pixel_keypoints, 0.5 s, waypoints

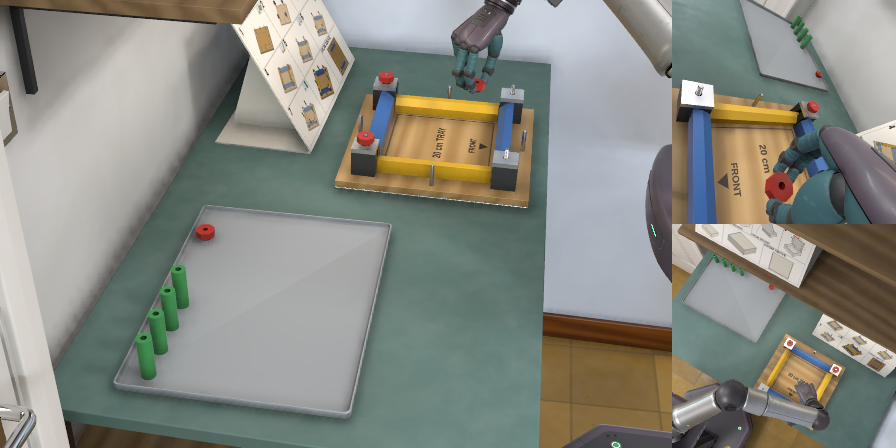R 264 -265 1825, -1 82 57, -77 36 -53, 23, tips 15 29 124, 23 67 125, 6 66 125, -11 43 56, -22 42 51. Base. Camera 1755, 0 -82 -57

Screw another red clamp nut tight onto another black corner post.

R683186540679269537672277540t501523492i499489497m500489495r500500500l501499500
